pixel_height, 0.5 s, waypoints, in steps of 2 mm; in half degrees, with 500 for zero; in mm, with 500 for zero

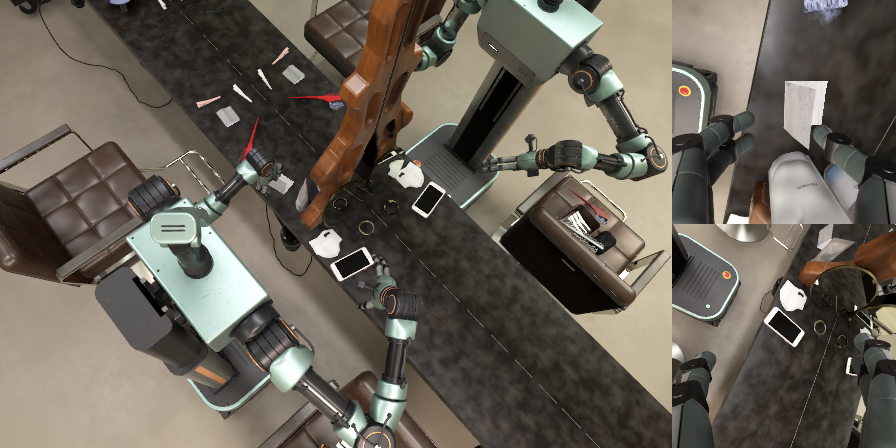R 210 1318 357, -22 85 48, 32 -40 86, 126, tips 0 -75 146, 12 74 147, -12 74 147. L -98 1556 785, 11 98 17, 56 -20 80, 55, tips 0 37 145, 12 -36 147, -12 -35 147. Camera 2367, 8 92 37, 100 -9 0

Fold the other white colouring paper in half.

R368282524500500500500t500500500i500500500m500500500 L270186389503498498501t500500500i500500500m500500501
